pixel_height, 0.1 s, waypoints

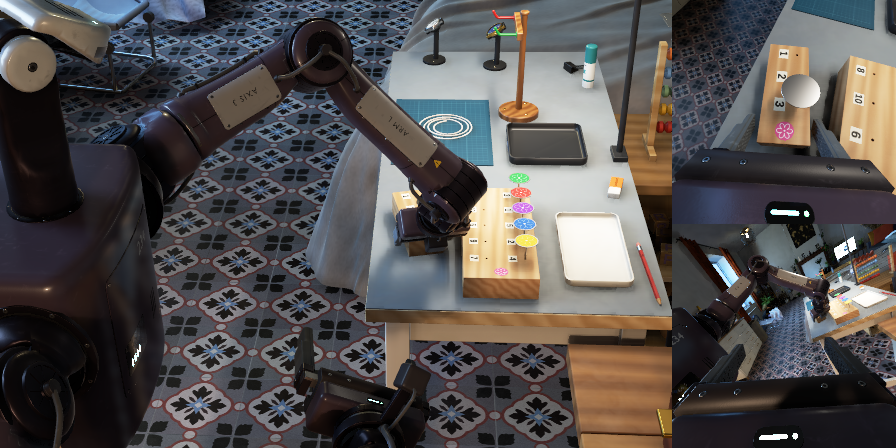R -2 729 875, -6 7 100, 91 42 2, 110. L 115 990 1504, -10 72 69, 99 0 15, 78. Camera 1014, -2 54 84, 100 4 0

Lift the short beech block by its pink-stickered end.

R356356285500500500500 L423235024498500499463
